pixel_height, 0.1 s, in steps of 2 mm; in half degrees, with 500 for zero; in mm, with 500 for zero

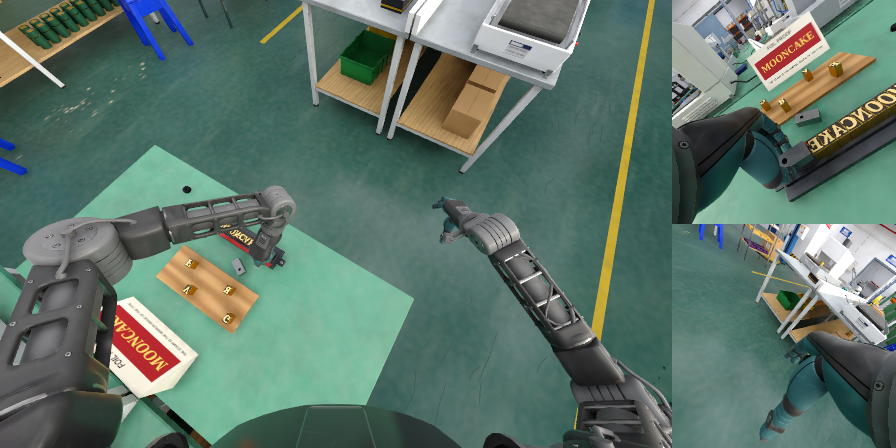R 330 664 263, 0 100 0, 0 0 100, 96, tips 15 -12 123, 21 106 124, 4 106 125, -13 107 122. L -223 711 176, -3 100 -1, 53 2 84, 21, tips 16 -28 124, 24 -64 125, 6 -63 125, -10 -43 56. Camera 1564, 0 93 36, 100 0 0

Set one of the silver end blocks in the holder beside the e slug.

R438222450500500500500 L266252426500500500485t501484495i499508498m500508497r500500500
